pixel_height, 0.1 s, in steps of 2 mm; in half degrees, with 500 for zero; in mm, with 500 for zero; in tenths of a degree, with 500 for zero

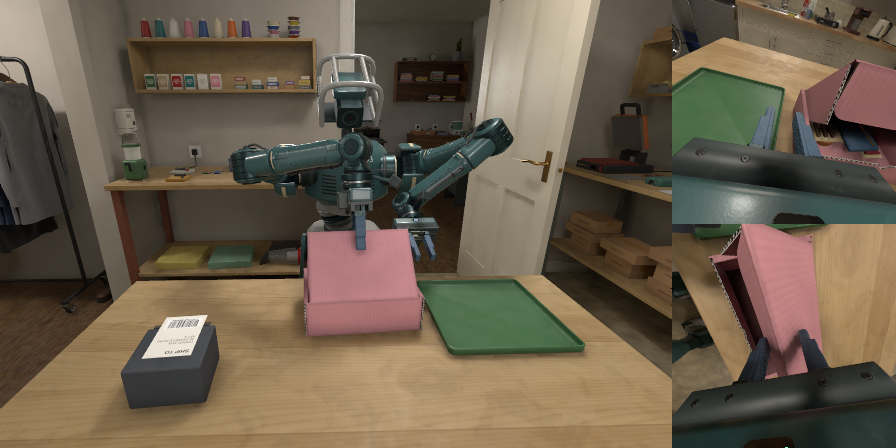R 50 296 712, 3 97 -25, 8 -25 -96, 42. L 213 349 763, 6 32 -95, -100 0 -7, 26. Base. Camera 1303, 0 33 94, 100 0 0

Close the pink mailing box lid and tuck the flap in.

R358245498490500499499 L426253480510512496500 B500500500
